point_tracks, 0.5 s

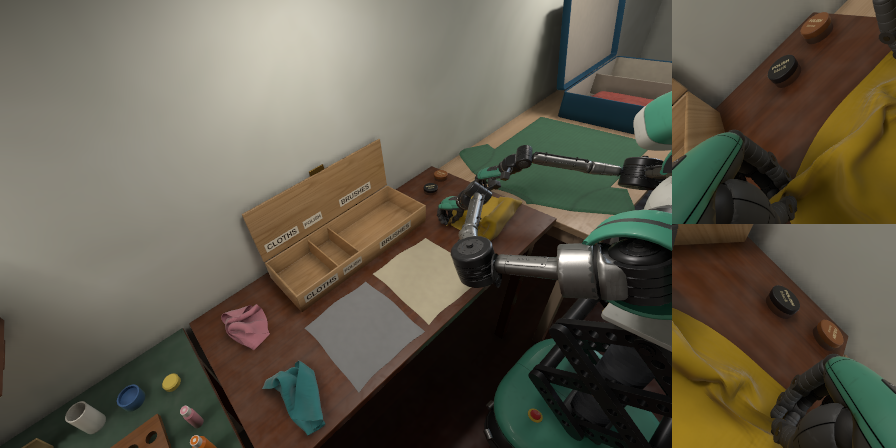R 579 -118 1351, 12 73 67, -75 -38 54, 0, tips 16 47 121, 21 59 125, 4 56 125, -13 53 122, -27 55 110. L 431 -13 1265, 15 74 66, 48 53 -70, 0, tips 15 -45 122, 20 -58 125, 4 -55 124, -12 -52 122, -27 -54 109. Base. Camera 1692, -15 -75 -65
0: (487.0, 167.6, 1.271)
1: (484.1, 194.0, 1.346)
2: (479.1, 192.4, 1.356)
3: (0.016, 0.047, 0.121)
4: (0.021, 0.059, 0.125)
5: (0.004, 0.056, 0.125)
6: (-0.013, 0.053, 0.122)
7: (-0.027, 0.055, 0.110)
10: (454.3, 193.6, 1.186)
11: (453.6, 220.8, 1.258)
12: (449.7, 218.0, 1.272)
13: (0.015, -0.045, 0.122)
14: (0.020, -0.058, 0.125)
15: (0.004, -0.055, 0.124)
16: (-0.012, -0.052, 0.122)
17: (-0.027, -0.054, 0.109)
base: (0.000, 0.000, 0.000)

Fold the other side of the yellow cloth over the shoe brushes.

0: (488.6, 164.6, 1.259)
1: (485.1, 191.2, 1.335)
2: (480.1, 189.6, 1.346)
3: (0.017, 0.057, 0.117)
4: (0.020, 0.046, 0.121)
5: (0.005, 0.052, 0.123)
6: (-0.013, 0.052, 0.122)
7: (-0.027, 0.054, 0.110)
10: (455.7, 190.8, 1.174)
11: (454.4, 218.2, 1.248)
12: (450.5, 215.3, 1.261)
13: (0.017, -0.058, 0.117)
14: (0.020, -0.045, 0.120)
15: (0.004, -0.052, 0.123)
